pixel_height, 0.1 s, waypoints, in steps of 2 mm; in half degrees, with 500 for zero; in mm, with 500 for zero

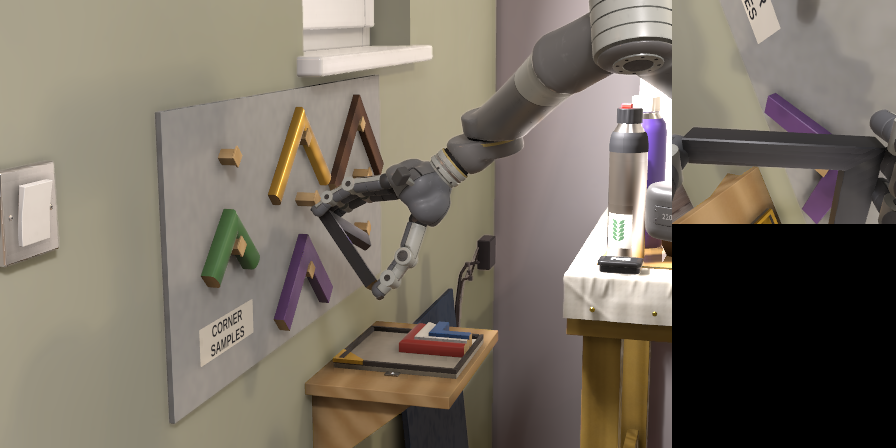R 27 349 1702, -76 65 10, -48 -65 59, 147, tips 0 -86 177, 30 76 180, 0 85 178, -30 84 179. Camera 1517, 0 18 98, 100 2 0

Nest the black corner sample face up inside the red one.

R362252575501497490485t500512503i500501500m500490502r500490503
